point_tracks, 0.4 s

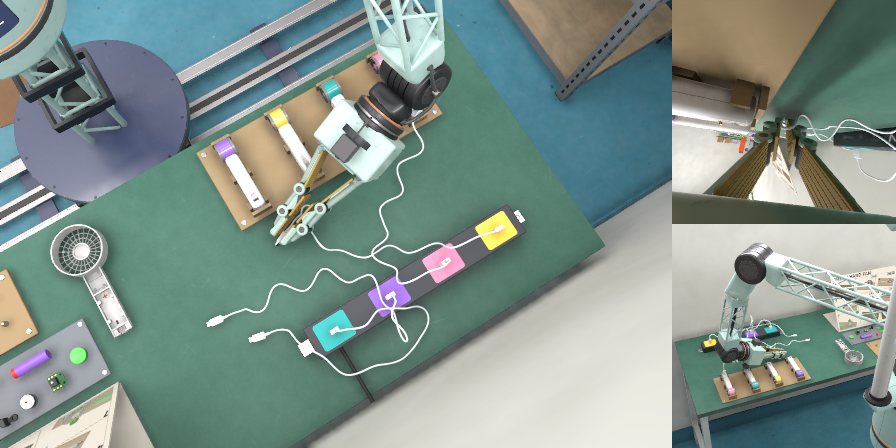R -85 8 1017, -62 72 32, 72 68 -13, 11. Base. Camera 1024, 1 -20 -98
0: (328.7, 176.6, 0.978)
1: (280.5, 221.5, 1.019)
2: (293.0, 233.5, 1.015)
base: (0.000, 0.000, 0.000)

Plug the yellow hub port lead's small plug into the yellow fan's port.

0: (327.6, 176.3, 0.980)
1: (281.9, 223.1, 1.021)
2: (290.0, 230.8, 1.019)
